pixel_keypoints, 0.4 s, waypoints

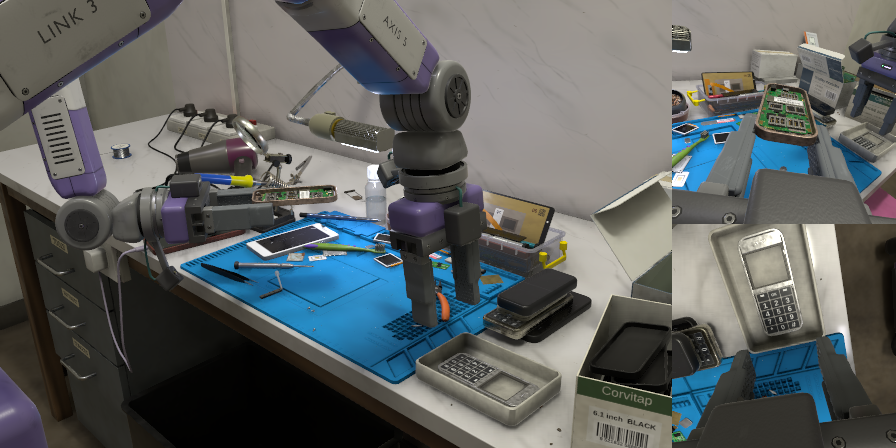R 119 84 790, 14 94 31, -78 30 -55, 55. L -91 -22 938, 100 -7 2, 4 37 -93, 47. Camera 463, -5 -93 -37

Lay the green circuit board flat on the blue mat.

R521325523562453551483480575 L335482500427485505430462495
